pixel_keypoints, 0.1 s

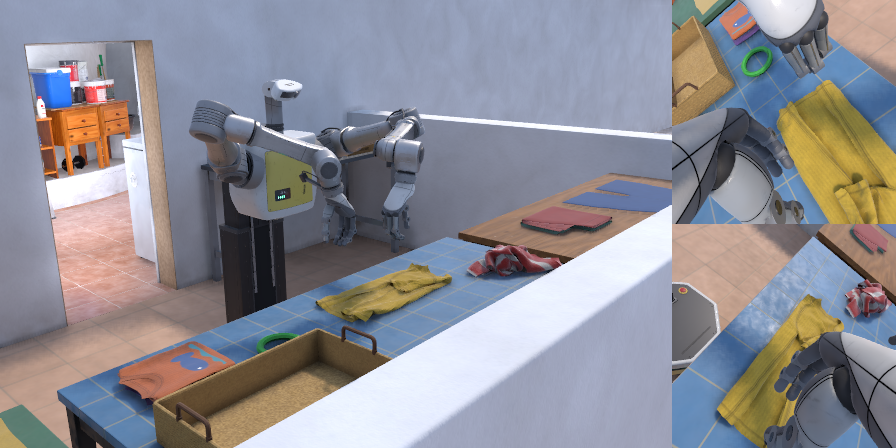R -11 46 1964, -22 98 4, 67 12 73, 37, tips 14 24 134, 25 77 135, 6 77 135, -11 78 132. L 194 17 1988, 29 80 52, 64 -57 51, 36, tips 14 -25 134, 25 -77 136, 6 -77 135, -11 -78 131. Base. Camera 810, -3 -96 -28

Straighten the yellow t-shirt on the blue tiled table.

R499477499485536502500536505t500498500i500502500m500502500r500502500 L544476493560518492547536489t500503500i500498500m500498500r500497500 B500500500
